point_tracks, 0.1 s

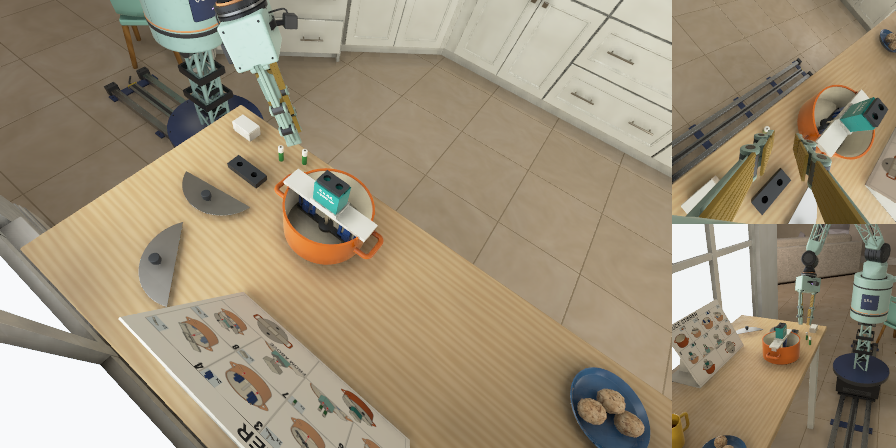R -102 -216 733, 25 65 72, 6 73 -68, 38. Base. Camera 1539, 12 -49 -86
0: (269.5, 77.0, 0.647)
1: (290.9, 121.7, 0.753)
2: (290.0, 135.3, 0.713)
base: (0.000, 0.000, 0.000)

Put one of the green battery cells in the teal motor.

0: (259.4, 78.5, 0.653)
1: (288.3, 119.8, 0.757)
2: (285.8, 134.1, 0.719)
